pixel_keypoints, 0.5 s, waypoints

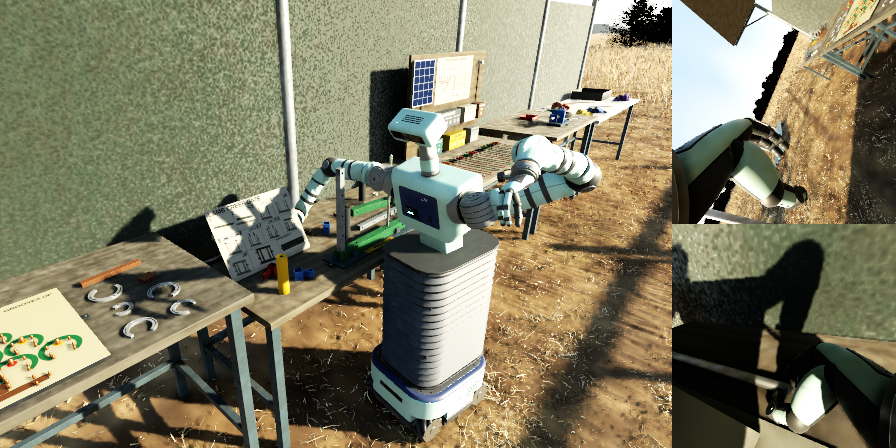R -346 73 2009, -49 84 -23, -74 -26 62, 3, tips 15 27 90, 16 47 91, 5 38 53. L 398 -5 945, -2 100 -7, 71 6 70, 49, tips 9 -9 104, 17 -70 105, 3 -70 106. Base. Camera 883, -2 -91 -41

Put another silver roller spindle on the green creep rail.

R444485505433516507431515503t500504498i501496498m500500500 L672418501679497502665494498t500500500i500500501m500499500
